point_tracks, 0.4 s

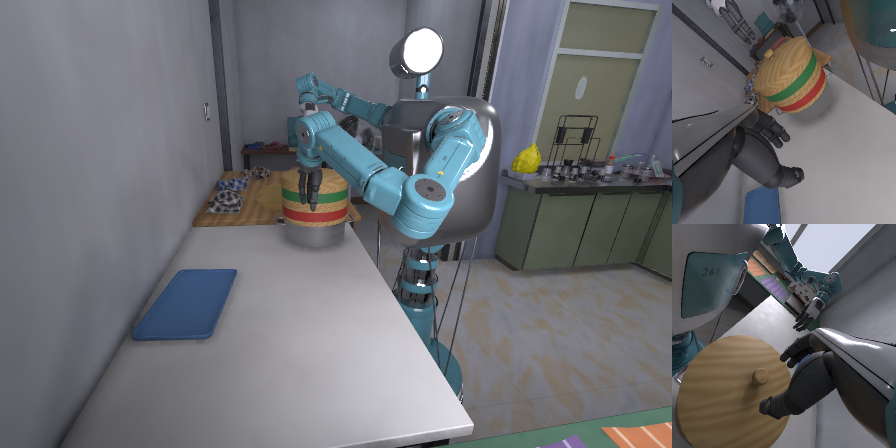R -82 -287 1157, -3 93 36, 11 36 -93, 64, tips 15 7 125, 21 87 126, 4 86 125. L -68 -58 864, -3 93 36, 32 35 -88, 45, tips 15 -17 124, 21 -77 126, 4 -77 125. Base. Camera 1274, 3 -93 -36
0: (312.2, 106.3, 1.114)
1: (311.5, 140.7, 1.196)
2: (312.6, 143.8, 1.118)
3: (0.015, 0.007, 0.125)
4: (0.021, 0.087, 0.126)
5: (0.004, 0.086, 0.125)
10: (309.7, 155.7, 0.821)
11: (312.5, 205.0, 0.835)
12: (306.5, 197.9, 0.892)
13: (0.015, -0.017, 0.124)
14: (0.021, -0.077, 0.126)
15: (0.004, -0.077, 0.125)
base: (0.000, 0.000, 0.000)

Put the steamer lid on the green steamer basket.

0: (306.2, 104.2, 1.170)
1: (306.1, 137.2, 1.252)
2: (306.7, 139.8, 1.174)
3: (0.015, 0.007, 0.124)
4: (0.021, 0.086, 0.125)
10: (309.7, 155.7, 0.821)
11: (312.5, 204.9, 0.835)
12: (306.5, 197.9, 0.892)
13: (0.015, -0.017, 0.125)
